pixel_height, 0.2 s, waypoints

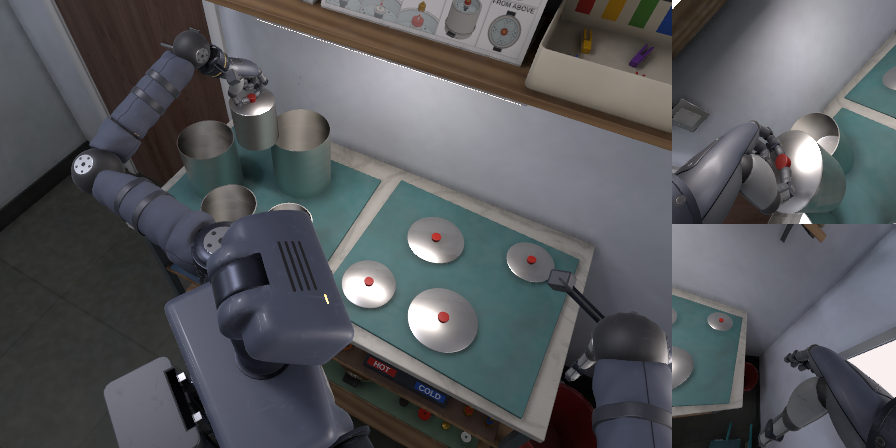R 403 677 260, 0 100 0, 86 0 51, 96, tips 15 -12 123, 21 106 124, 4 106 125, -13 107 122, -28 104 102. L -203 747 930, 3 100 5, -69 5 -72, 7, tips 18 -32 106, 18 -62 108, 7 -45 63, -10 -43 56, -22 -42 51. Base. Camera 1113, 1 80 59, 100 -1 0

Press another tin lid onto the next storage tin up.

R600354436500500500500 L264131345499530500493t501487493i503515492m500500501r500500500l501500500 B500500500
